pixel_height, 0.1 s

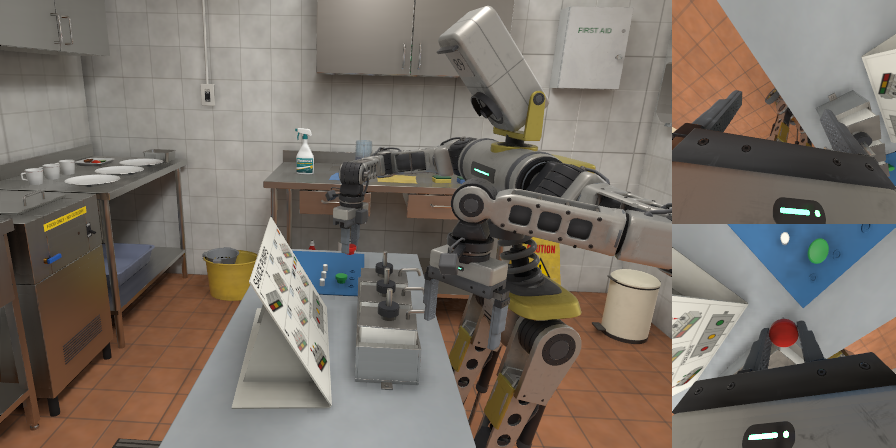R 50 444 1270, 0 100 0, 56 0 83, 36. L 211 374 696, -1 100 0, -67 0 74, 110. Base. Camera 607, 1 29 96, 100 -2 0

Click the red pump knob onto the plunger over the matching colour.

R351246183499499500494 L459325233500500500500 B500500500
